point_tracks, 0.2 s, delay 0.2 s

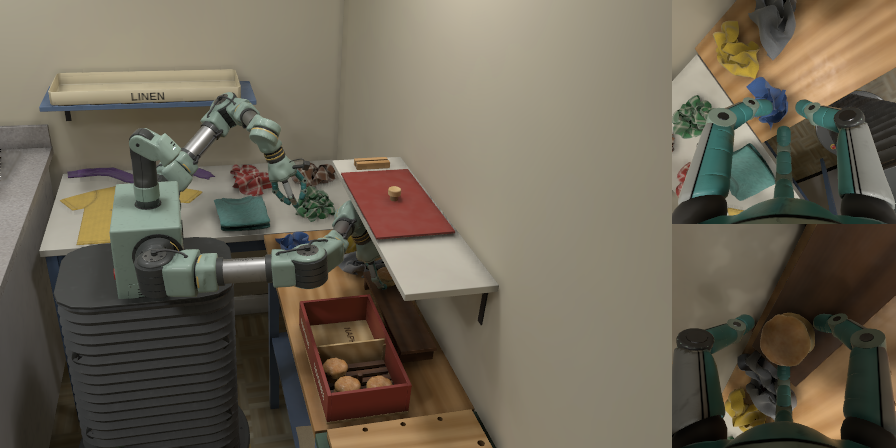R 149 149 1965, 45 72 53, -86 50 6, 75, tips 0 -46 146, 40 23 147, -39 23 146. L -126 -73 2028, 33 80 49, 12 48 -87, 32, tips 0 24 146, 21 -12 146, -20 -12 146. Base. Camera 1156, 4 -87 -49
0: (367.8, 244.6, 1.902)
1: (398.9, 265.0, 1.963)
2: (371.1, 280.9, 1.968)
3: (0.000, -0.046, 0.146)
4: (0.040, 0.023, 0.147)
5: (-0.039, 0.023, 0.146)
10: (279.3, 166.1, 1.969)
11: (294.5, 203.1, 2.005)
12: (293.4, 195.4, 2.050)
13: (0.000, 0.024, 0.146)
14: (0.021, -0.012, 0.146)
15: (-0.020, -0.012, 0.146)
base: (0.000, 0.000, 0.000)

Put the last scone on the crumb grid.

0: (369.7, 244.9, 1.905)
1: (399.2, 266.9, 1.967)
2: (370.6, 281.7, 1.970)
5: (-0.040, 0.023, 0.146)
10: (279.3, 166.1, 1.969)
11: (294.5, 203.1, 2.005)
12: (293.5, 195.4, 2.050)
15: (-0.021, -0.012, 0.146)
